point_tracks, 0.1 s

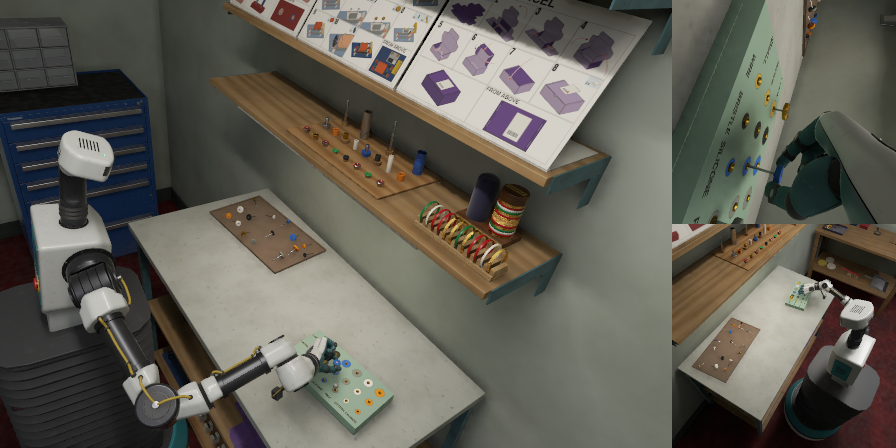R 0 394 1402, 72 40 58, -27 -60 75, 9, tips 17 29 124, 16 62 126, 7 44 67, -10 42 60, -21 40 54. Base. Camera 1189, 13 -81 -57
0: (303.2, 350.8, 1.332)
1: (336.2, 365.2, 1.391)
2: (333.5, 357.0, 1.412)
3: (0.017, 0.029, 0.124)
4: (0.016, 0.062, 0.126)
5: (0.007, 0.044, 0.067)
6: (-0.010, 0.042, 0.060)
7: (-0.021, 0.040, 0.054)
base: (0.000, 0.000, 0.000)

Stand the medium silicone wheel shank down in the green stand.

0: (302.9, 352.1, 1.335)
1: (335.4, 365.2, 1.397)
2: (333.5, 359.5, 1.412)
3: (0.016, 0.034, 0.123)
4: (0.016, 0.057, 0.125)
6: (-0.010, 0.042, 0.059)
7: (-0.020, 0.040, 0.055)
base: (0.000, 0.000, -0.001)
